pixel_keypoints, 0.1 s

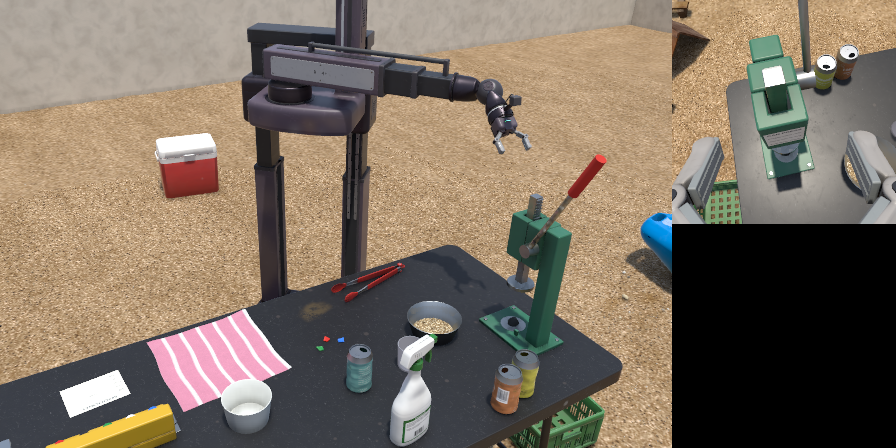R 479 -194 1685, 27 88 -39, -94 15 -30, 70. Camera 1160, 1 -87 -48

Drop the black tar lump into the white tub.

R659349508690401508661407508
